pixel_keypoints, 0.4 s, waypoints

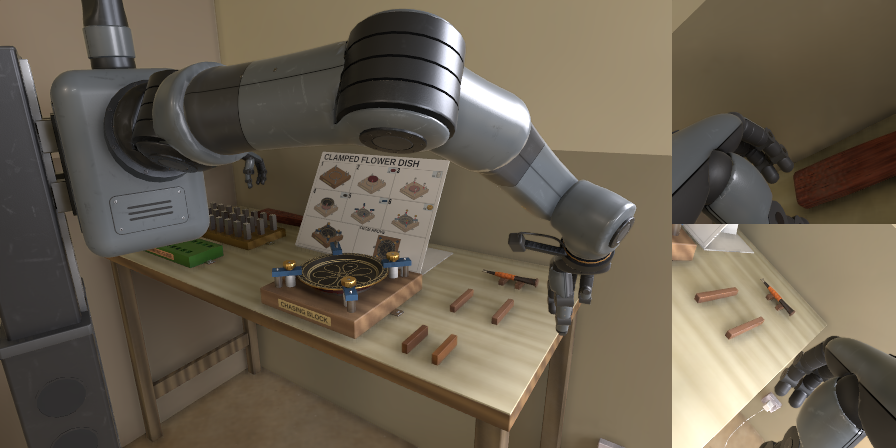R 358 146 706, 5 96 29, 39 -29 87, 44, tips 16 16 123, 26 77 124, 6 77 125, -13 40 66. L -291 -150 1601, 5 95 30, -45 29 -85, 44, tips 17 -17 124, 26 -77 124, 6 -77 124, -13 -40 66. Base. Camera 469, -4 -95 -29

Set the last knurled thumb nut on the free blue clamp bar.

R731530510723649509721621509t499499500i500500500m500500500r500501499 L417388503414441500426435506t500500500i500500501r500500499 B574505583
